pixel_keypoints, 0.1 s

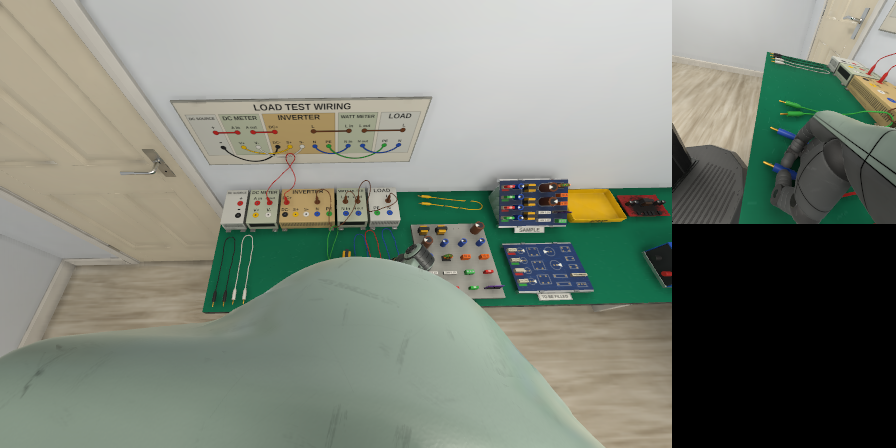R 115 254 959, -5 75 66, -93 -27 23, 0, tips 23 44 128, 25 66 130, 8 53 76, -14 50 69. Base. Head 15 61. Camera 961, 0 -48 -88

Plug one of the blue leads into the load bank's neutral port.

R535572501533604500528601500t501512494i503489493m500501499r500501499 B500500500 E501500
